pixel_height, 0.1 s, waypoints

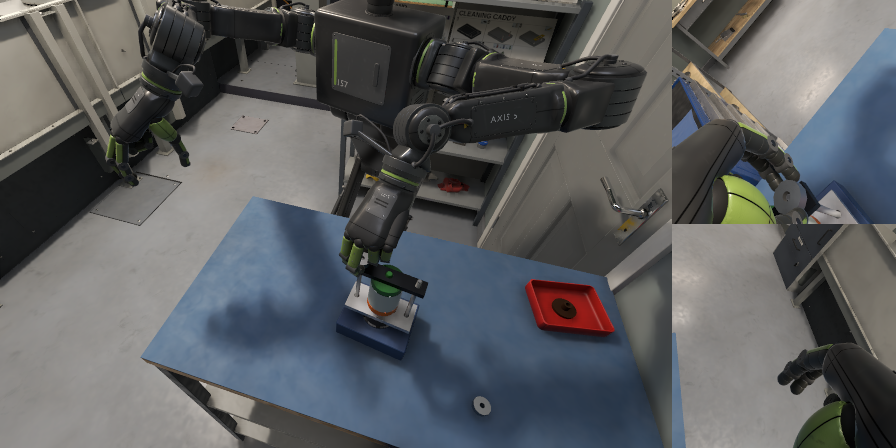R -312 369 466, 0 100 1, -85 1 -53, 75, tips 15 2 125, 24 92 126, 6 91 126, -10 40 66, -22 39 59. L 55 435 325, 1 100 0, 58 -1 82, 22, tips 17 -29 124, 24 -65 125, 6 -66 125, -10 -40 59, -21 -40 54. Base. Camera 639, 2 74 67, 100 -2 0

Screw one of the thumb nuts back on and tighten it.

R157167269501500500499t500500500i500500500m500501500r500500500l500500500 L362256203500558501487t496498499i499505499m500502499r500498498l500499498 B500500500
